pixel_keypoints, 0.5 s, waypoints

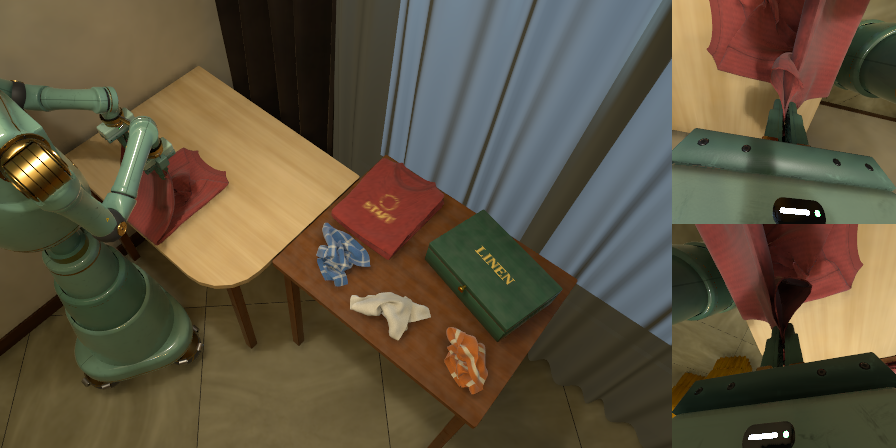R -548 -158 1721, 0 51 86, 66 -65 38, 5. L -687 -262 1784, 1 51 86, -65 65 -38, 6. Base. Camera 1615, 2 -54 -84

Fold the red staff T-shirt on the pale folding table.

R332390532340426531344422529 L294345530304383530309378528 B500500500
